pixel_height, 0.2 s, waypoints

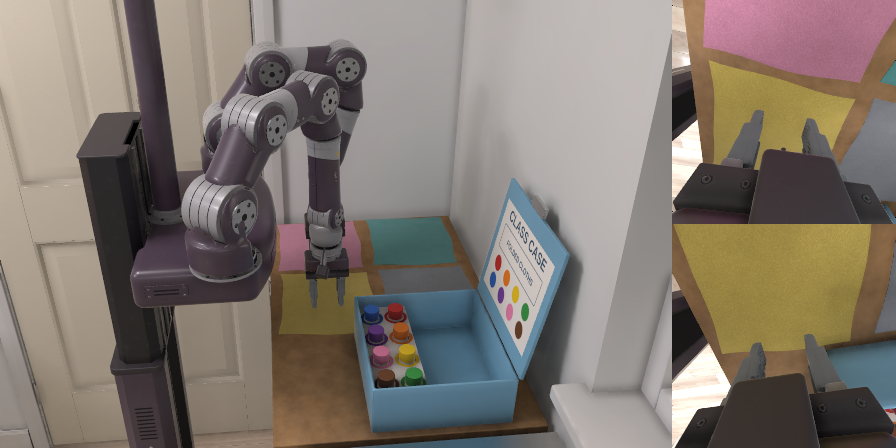R -29 940 1318, 0 100 0, 99 0 10, 50. L -36 939 1492, 0 100 0, 99 0 11, 50. Base. Camera 1009, 0 49 87, 100 1 0

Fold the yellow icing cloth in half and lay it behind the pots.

R326306050500501500500 L324265050500501500500 B500500500
